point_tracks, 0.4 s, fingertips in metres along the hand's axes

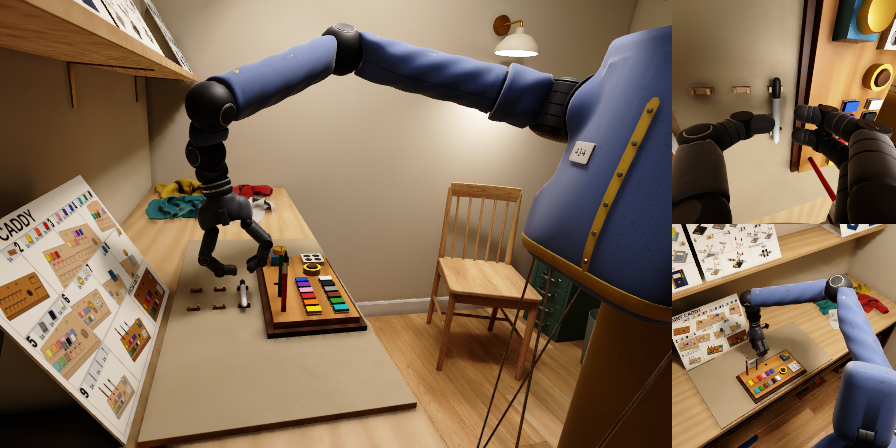R -204 103 850, 20 93 31, 95 -26 16, 20, tips 0 -22 159, 15 20 160, -15 21 160. Base. Camera 1237, 8 -95 -30
0: (226.2, 219.1, 0.813)
1: (233.0, 272.6, 0.847)
2: (251.2, 267.5, 0.854)
3 thumb: (0.000, -0.022, 0.159)
4 index: (0.015, 0.020, 0.160)
5 middle: (-0.015, 0.021, 0.160)
base: (0.000, 0.000, 0.000)

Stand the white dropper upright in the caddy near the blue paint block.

0: (225.8, 223.8, 0.813)
1: (233.5, 276.7, 0.850)
2: (251.4, 271.1, 0.857)
5 middle: (-0.015, 0.020, 0.160)
base: (0.000, 0.000, 0.001)
